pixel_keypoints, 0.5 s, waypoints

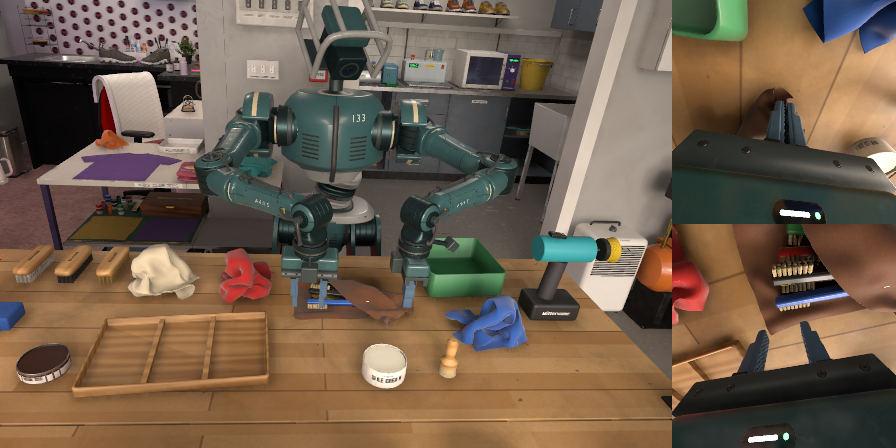R -58 160 967, -7 86 50, 100 5 5, 45. L 155 167 1007, -6 90 43, 3 44 -90, 3. Base. Camera 604, 6 -90 -43

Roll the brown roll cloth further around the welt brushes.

R475554516457624511488626511 L576541500570616503568608497 B500500500
